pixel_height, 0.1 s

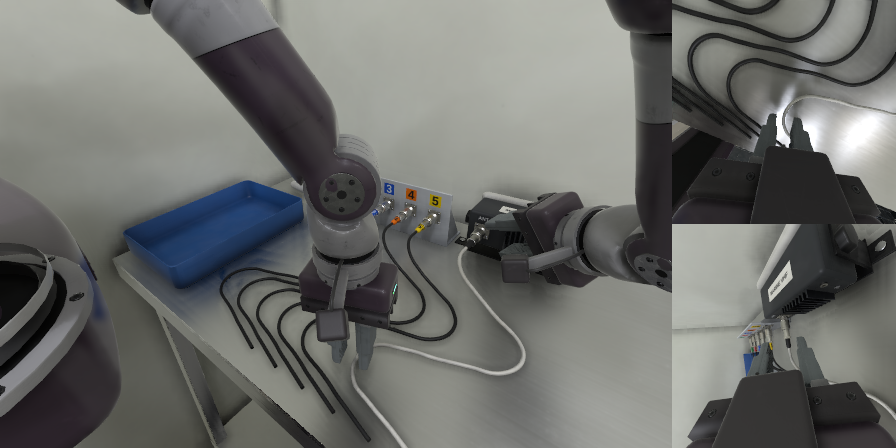R 219 276 418, -20 49 85, 43 82 -37, 36. L -2 344 292, 0 100 0, 94 0 -35, 22. Base. Camera 373, -3 50 87, 100 6 0

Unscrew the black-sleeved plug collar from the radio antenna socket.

R501240085511500513497 L353358012500500499500 B500500500
